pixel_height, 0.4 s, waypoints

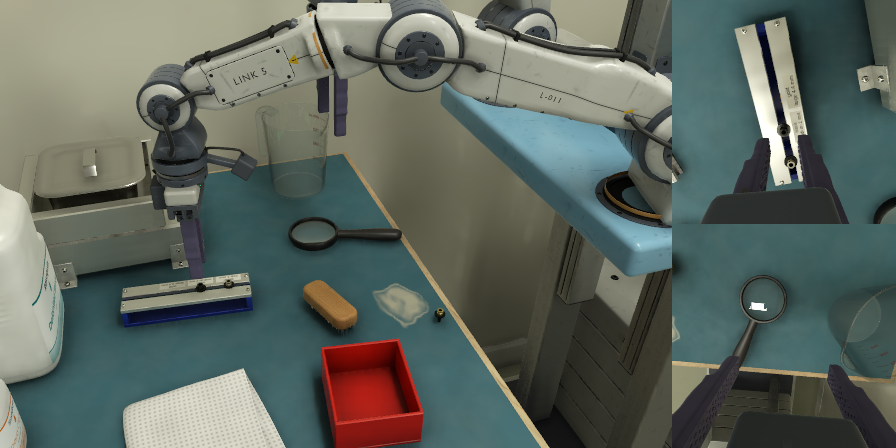R -9 430 943, 0 100 0, -29 0 96, 80. L -195 547 717, 1 100 0, -8 0 100, 24. Camera 627, 0 56 83, 100 0 0

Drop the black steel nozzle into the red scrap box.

R331115196 L198281046500500501500
